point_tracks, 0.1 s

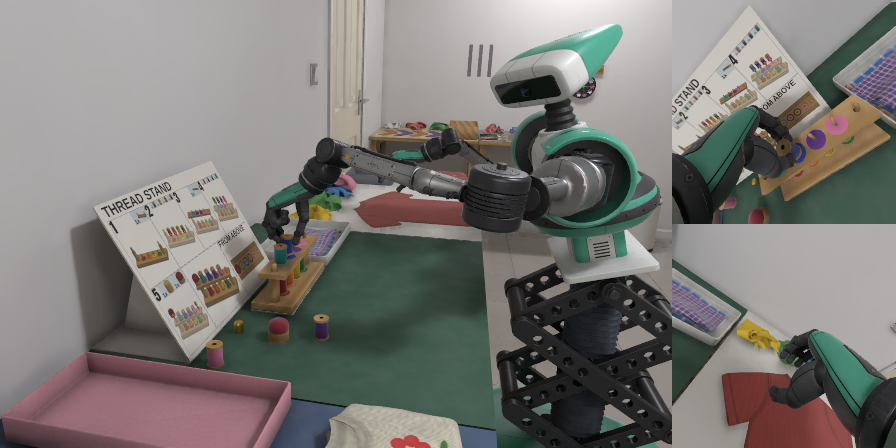R 169 -126 1642, -39 84 38, -87 -47 15, 47, tips 14 16 124, 21 78 125, 4 78 125, -13 78 122, -28 80 110. L -104 30 1132, -5 95 30, 95 14 -28, 17, tips 15 -30 124, 23 -61 126, 6 -63 125, -10 -43 56, -22 -42 51. Base. Camera 496, 1 -95 -30
0: (406.5, 147.7, 1.596)
1: (399.0, 187.3, 1.637)
2: (379.9, 177.4, 1.647)
3: (0.014, 0.016, 0.124)
4: (0.021, 0.078, 0.125)
5: (0.004, 0.078, 0.125)
6: (-0.013, 0.078, 0.122)
7: (-0.028, 0.080, 0.110)
10: (287.5, 182.1, 1.095)
11: (294.5, 238.2, 1.126)
12: (278.4, 235.6, 1.137)
13: (0.015, -0.030, 0.124)
14: (0.023, -0.061, 0.126)
15: (0.006, -0.063, 0.125)
16: (-0.010, -0.043, 0.056)
17: (-0.022, -0.042, 0.051)
base: (0.000, 0.000, 0.000)

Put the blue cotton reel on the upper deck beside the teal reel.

3: (0.015, 0.016, 0.124)
6: (-0.012, 0.079, 0.122)
7: (-0.028, 0.079, 0.110)
10: (287.6, 183.9, 1.096)
11: (291.3, 239.4, 1.129)
12: (281.7, 237.9, 1.136)
13: (0.018, -0.055, 0.115)
14: (0.021, -0.046, 0.120)
15: (0.005, -0.052, 0.120)
16: (-0.011, -0.042, 0.056)
17: (-0.021, -0.042, 0.051)
